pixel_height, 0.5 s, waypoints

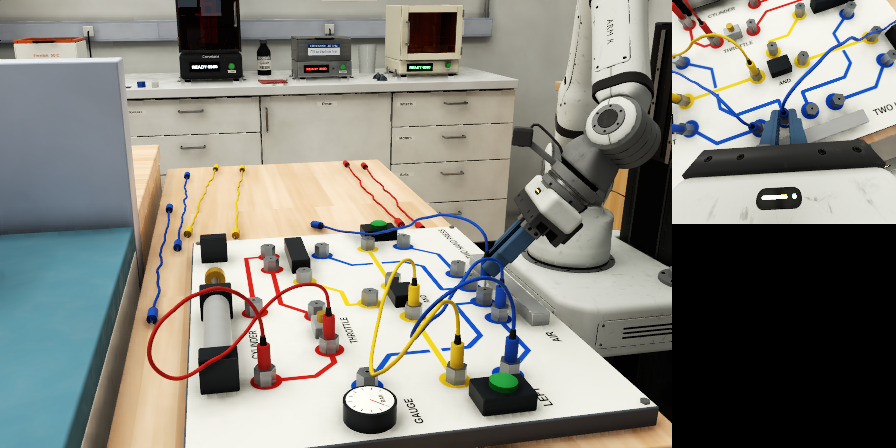R 203 323 823, -63 77 5, 8 0 100, 12. Base. Camera 402, 0 31 95, 100 0 0

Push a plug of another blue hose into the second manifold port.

R491270067500500500488 B500500500
